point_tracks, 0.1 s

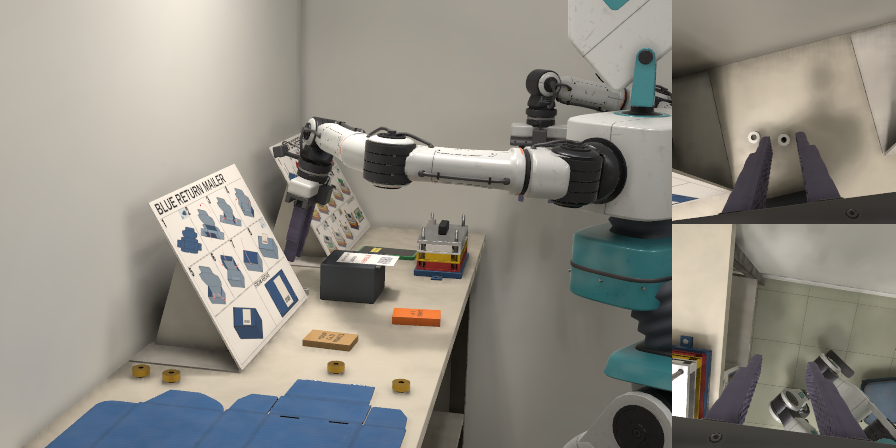R 460 -63 2168, -2 98 22, 97 7 -22, 54. L -89 59 1949, -24 92 29, 32 -21 92, 30. Base. Camera 561, 1 -97 -22
0: (538.2, 143.7, 2.141)
1: (518.5, 194.5, 2.176)
2: (551.3, 196.4, 2.160)
10: (305.7, 197.5, 1.914)
11: (296.5, 248.7, 1.972)
12: (287.7, 254.4, 1.926)
base: (0.000, 0.000, 0.000)

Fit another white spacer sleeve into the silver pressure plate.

0: (538.3, 143.7, 2.141)
1: (518.6, 194.5, 2.176)
2: (551.5, 196.4, 2.160)
10: (305.0, 201.3, 1.914)
11: (295.2, 252.3, 1.972)
12: (286.5, 258.0, 1.926)
